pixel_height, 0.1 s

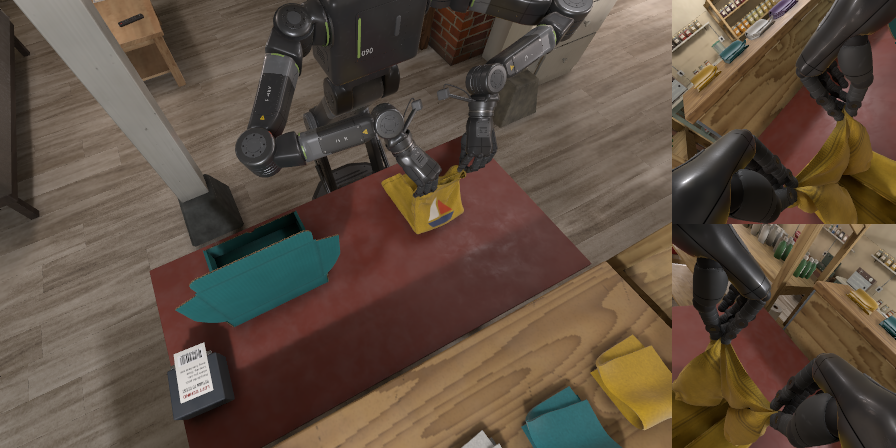R 198 757 527, 10 100 1, 77 -7 -63, 0, tips 16 39 125, 22 53 126, 4 51 125, -12 47 122, -28 49 109. L 313 757 585, -7 99 -8, -3 8 100, 0, tips 15 -40 124, 22 -50 126, 3 -48 124, -13 -46 122, -28 -48 109. Base. Camera 932, -4 88 48, 100 5 0

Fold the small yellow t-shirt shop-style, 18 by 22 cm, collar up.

R416182151502500501500t504535481i496478489m500490495r500501500l500501500 L454165151503501500500t505465481i496521490m502508495r500499500l500499500 B500500500
